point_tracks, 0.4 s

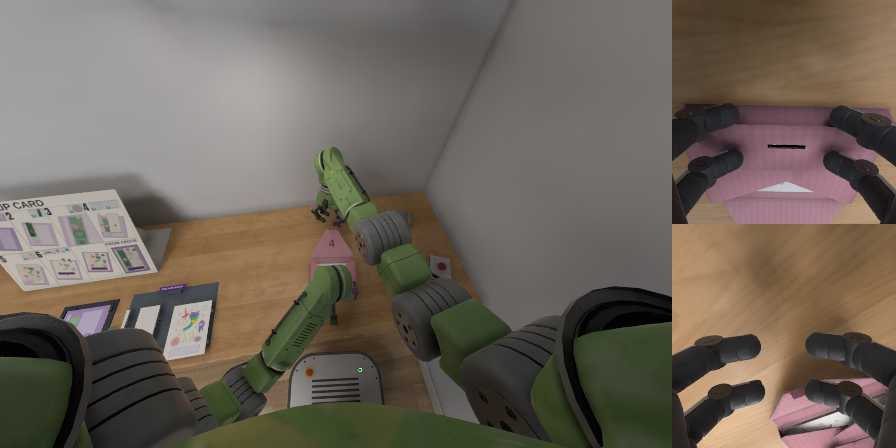R -18 -12 848, 0 67 74, 92 30 -27, 28, tips 18 -22 131, 18 22 131, -18 22 131, -18 -22 131. L -9 221 727, 0 36 93, -100 2 -1, 61, tips 19 38 139, 18 -38 139, -18 -38 139, -18 38 138. Base. Head -2 55. Camera 745, 0 -57 -82
0: (329.5, 195.8, 0.759)
1: (324.5, 218.0, 0.855)
2: (335.9, 221.7, 0.842)
3: (0.018, -0.022, 0.131)
4: (0.018, 0.022, 0.131)
5: (-0.018, 0.022, 0.131)
6: (-0.018, -0.022, 0.131)
10: (331.6, 287.8, 0.615)
11: (319.7, 291.4, 0.727)
12: (344.5, 290.9, 0.727)
13: (0.019, 0.038, 0.139)
14: (0.018, -0.038, 0.139)
15: (-0.018, -0.038, 0.139)
16: (-0.018, 0.038, 0.138)
base: (0.000, 0.000, 0.000)
head: (-0.043, 0.959)

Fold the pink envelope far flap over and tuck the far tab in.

0: (329.8, 202.3, 0.769)
1: (324.2, 224.2, 0.862)
2: (336.5, 224.0, 0.863)
4: (0.018, 0.023, 0.131)
6: (-0.018, -0.021, 0.131)
10: (331.2, 288.3, 0.619)
11: (319.5, 292.1, 0.730)
12: (344.2, 291.5, 0.731)
16: (-0.018, 0.040, 0.140)
head: (-0.043, 0.957)
